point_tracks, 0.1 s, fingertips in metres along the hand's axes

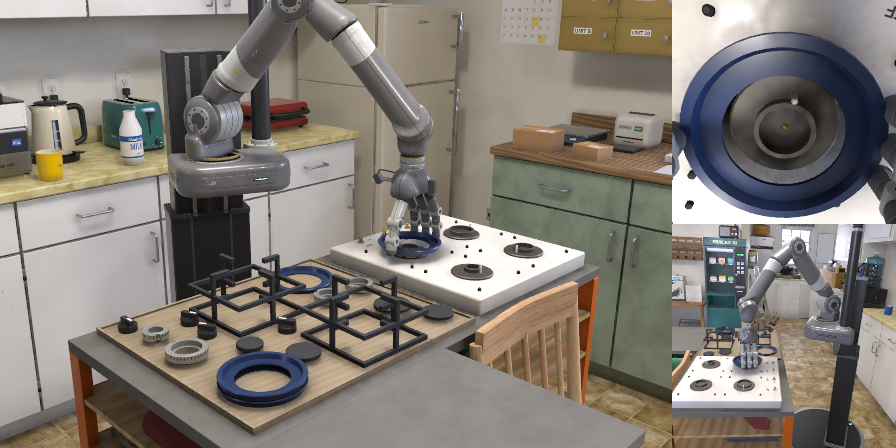R 180 32 1799, 0 96 30, 58 -24 78, 145, tips 0 -86 177, 30 78 179, 0 83 178, -30 80 178. Base. Camera 645, 0 -96 -30
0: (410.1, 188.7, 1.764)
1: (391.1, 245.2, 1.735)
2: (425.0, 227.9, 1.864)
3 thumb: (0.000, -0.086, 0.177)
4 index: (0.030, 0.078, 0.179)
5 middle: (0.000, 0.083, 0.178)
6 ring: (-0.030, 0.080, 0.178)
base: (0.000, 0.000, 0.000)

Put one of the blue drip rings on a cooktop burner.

0: (409.8, 193.5, 1.769)
1: (392.5, 249.2, 1.745)
2: (423.3, 233.2, 1.863)
3 thumb: (0.000, -0.062, 0.182)
4 index: (0.030, 0.067, 0.181)
5 middle: (0.000, 0.068, 0.181)
6 ring: (-0.030, 0.068, 0.181)
